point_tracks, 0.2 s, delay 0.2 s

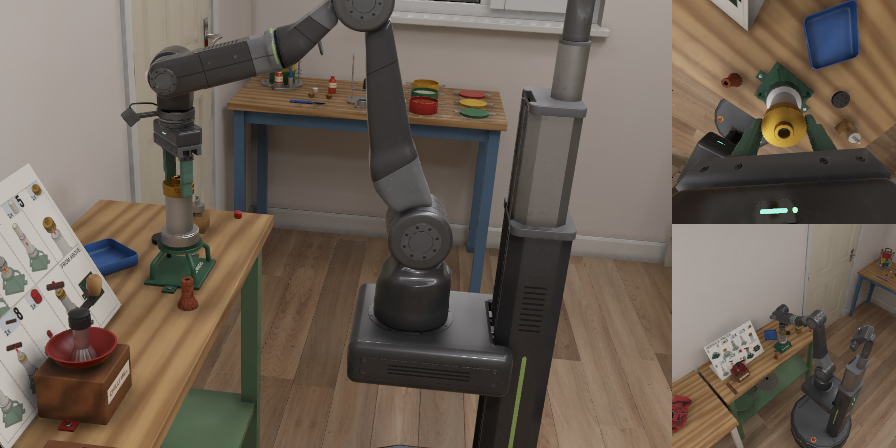R -301 -74 1543, -4 92 39, -58 -34 74, 58. Base. Camera 737, 5 -92 -39
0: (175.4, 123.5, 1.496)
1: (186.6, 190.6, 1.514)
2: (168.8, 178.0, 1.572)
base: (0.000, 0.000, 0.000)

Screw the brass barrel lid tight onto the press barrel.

0: (175.5, 123.7, 1.496)
1: (188.3, 192.3, 1.507)
2: (167.5, 176.9, 1.579)
